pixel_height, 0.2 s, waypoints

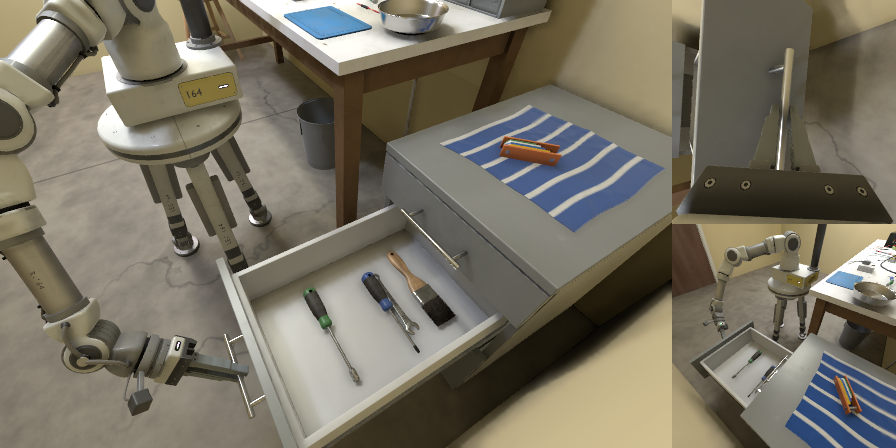R -194 631 176, 81 58 -1, -56 77 -31, 12. Camera 685, -1 75 66, 100 1 0

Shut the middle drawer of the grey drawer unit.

R259361054500500500488
